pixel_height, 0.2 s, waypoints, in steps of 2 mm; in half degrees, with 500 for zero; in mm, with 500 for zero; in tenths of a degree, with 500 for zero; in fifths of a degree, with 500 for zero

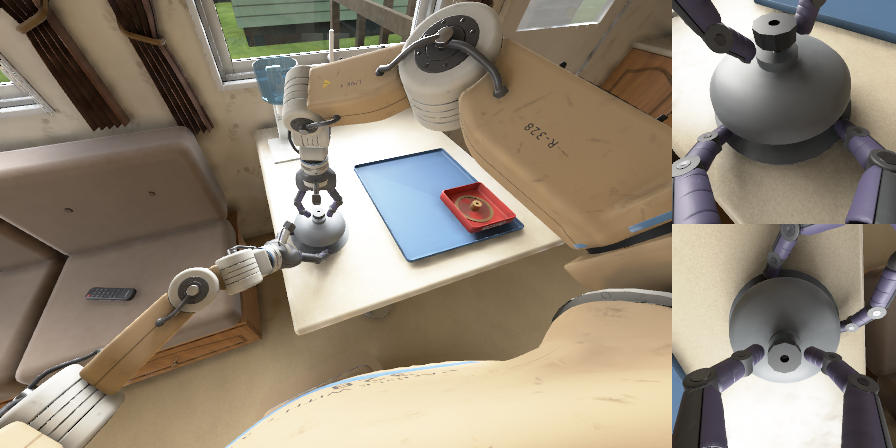R -45 457 405, 0 100 0, -100 0 -3, 40, tips 0 -28 146, 0 28 146. L -75 525 357, 43 60 67, 84 2 -55, 102, tips 0 60 146, 0 -59 146. Base. Head -22 51. Camera 1280, 0 78 63, 100 0 0

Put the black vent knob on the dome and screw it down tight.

R318212412500442500499t500500500i500500500 L307244372497500499496t500498500i500503501
